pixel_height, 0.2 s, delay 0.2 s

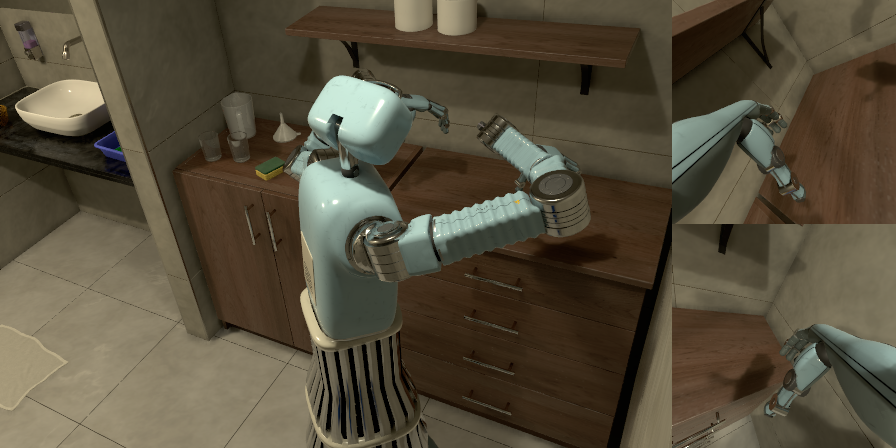R 405 891 1288, -12 99 12, 97 9 24, 94, tips 16 32 128, 25 143 127, 6 143 127, -11 143 122, -28 145 106. L 158 919 1645, 0 100 0, -96 0 -27, 108, tips 16 -23 126, 25 -155 127, 7 -155 127, -11 -156 122, -28 -156 103. Camera 1314, -7 60 80, 99 11 0

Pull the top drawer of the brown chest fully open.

R536218327539513539470t500511500i500480500m500480500r500480500l500481500 L423132395500500500500
